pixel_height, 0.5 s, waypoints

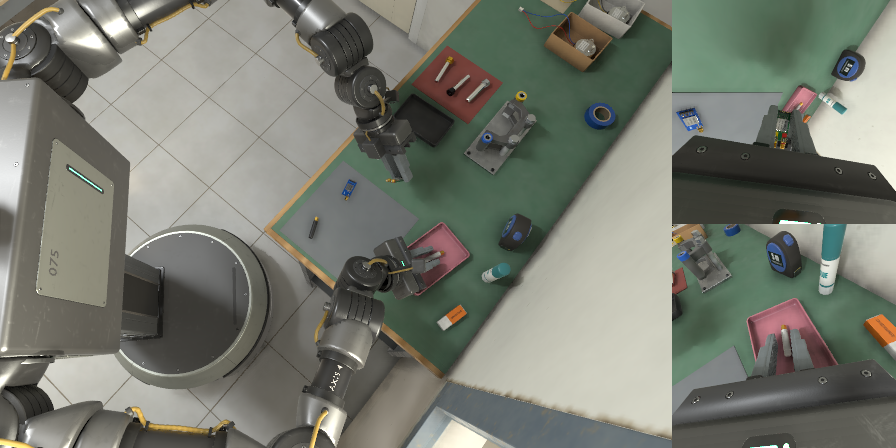R 201 880 192, 76 55 35, 40 1 -91, 20. L 139 816 352, 45 74 -50, 67 -65 -36, 19. Camera 908, 0 96 29, 100 0 0

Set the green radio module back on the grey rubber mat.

R428256054499500501516 L396178088511505497481
